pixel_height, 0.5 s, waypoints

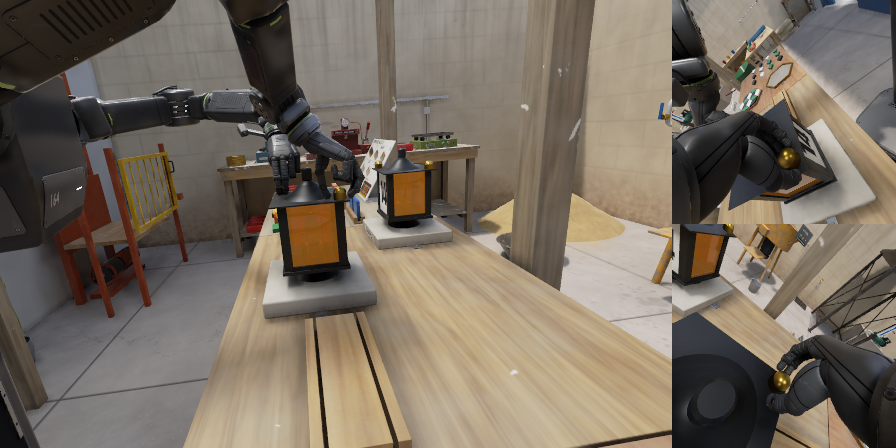R -3 118 626, 0 100 0, 100 0 3, 32, tips 12 17 104, 20 61 105, 6 61 105, -8 34 53, -18 34 49. L -130 117 727, 0 100 0, -26 0 97, 31, tips 12 -17 104, 20 -61 105, 6 -61 105, -8 -34 54, -18 -33 48. Base. Camera 339, -2 28 96, 100 8 0

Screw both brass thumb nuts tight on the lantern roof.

R338192221499413500499t499500499i500500500m500500500r500500502l501499502 L280187221501412501500t500500500i500499500m501500500r500501501l500500501
